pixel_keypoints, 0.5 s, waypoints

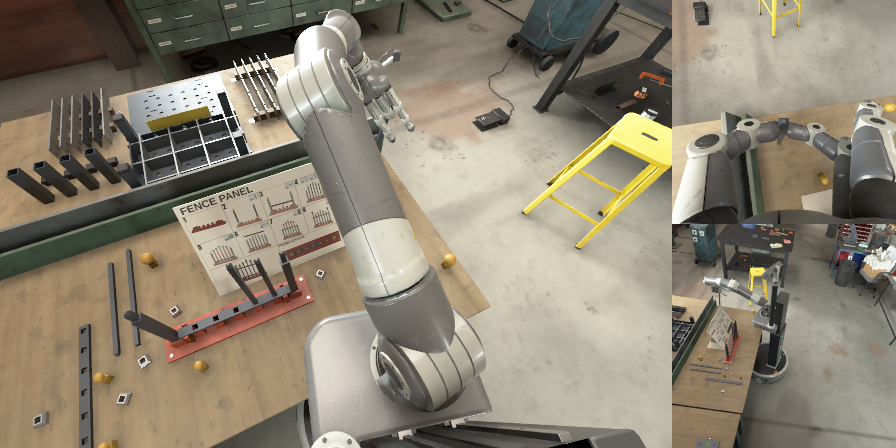R 163 -343 921, 56 36 74, 21 81 -55, 5, tips 0 -17 157, 30 104 173, 0 12 160, -30 94 176. Base. Head -10 58. Camera 887, 0 -53 -85

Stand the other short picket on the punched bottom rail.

R503199279524246318528250323t500513492i500504497m500478485r500500500 B500500500
